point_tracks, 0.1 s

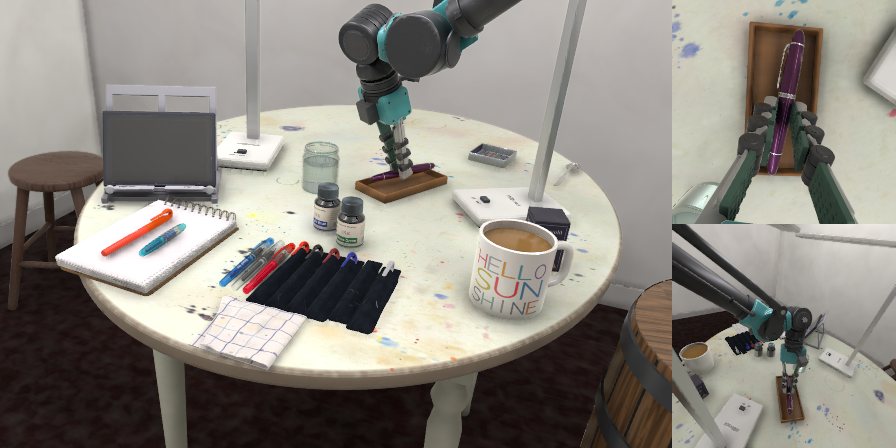R 117 -107 1104, 26 75 61, 53 41 -74, 15. Camera 432, 5 -90 -44
0: (385.3, 107.7, 1.031)
1: (393.0, 161.3, 1.117)
2: (404.7, 167.9, 1.091)

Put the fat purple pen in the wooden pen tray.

0: (383.2, 108.5, 1.035)
1: (394.2, 163.1, 1.116)
2: (402.3, 168.5, 1.094)
